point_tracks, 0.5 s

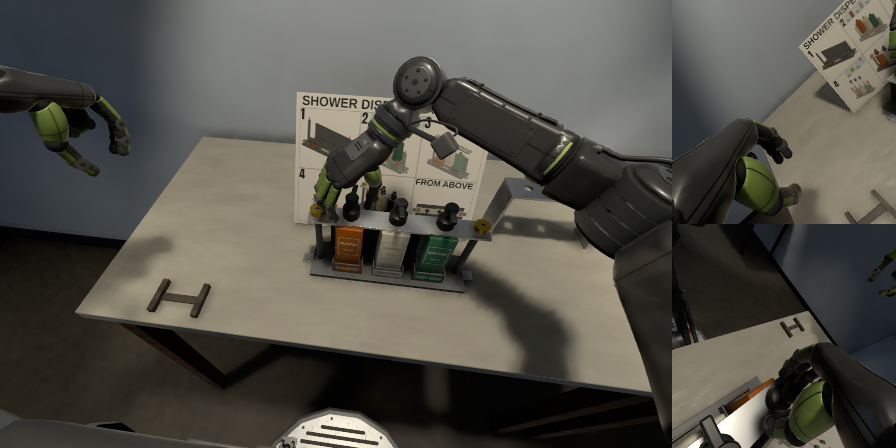R 27 -27 528, 0 64 77, -94 27 -22, 50, tips 15 14 124, 22 79 125, 4 79 125, -12 80 122, -28 81 109. L -329 -96 418, 0 64 77, -29 74 -61, 33, tips 15 -23 125, 23 -71 125, 7 -71 125, -10 -40 66, -21 -39 59. Base. Head 7 50. Camera 569, 0 -64 -77
0: (352.8, 152.5, 0.436)
1: (367.8, 202.8, 0.536)
2: (331.7, 212.8, 0.521)
3: (0.015, 0.014, 0.124)
4: (0.022, 0.079, 0.125)
5: (0.004, 0.079, 0.125)
6: (-0.012, 0.080, 0.122)
7: (-0.028, 0.081, 0.109)
10: (36.9, 67.2, 0.326)
11: (88.2, 167.1, 0.402)
12: (116.9, 145.0, 0.434)
13: (0.015, -0.023, 0.125)
14: (0.023, -0.071, 0.125)
15: (0.007, -0.071, 0.125)
16: (-0.010, -0.040, 0.066)
17: (-0.021, -0.039, 0.059)
base: (0.000, 0.000, 0.000)
head: (0.122, 0.873)

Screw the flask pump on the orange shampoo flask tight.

0: (353.0, 152.4, 0.437)
1: (361.6, 204.8, 0.533)
2: (338.9, 210.4, 0.525)
3: (0.015, 0.028, 0.124)
4: (0.021, 0.066, 0.125)
5: (0.004, 0.065, 0.126)
6: (-0.012, 0.064, 0.121)
7: (-0.028, 0.065, 0.109)
10: (37.5, 67.1, 0.326)
11: (88.4, 167.0, 0.402)
12: (117.1, 144.8, 0.435)
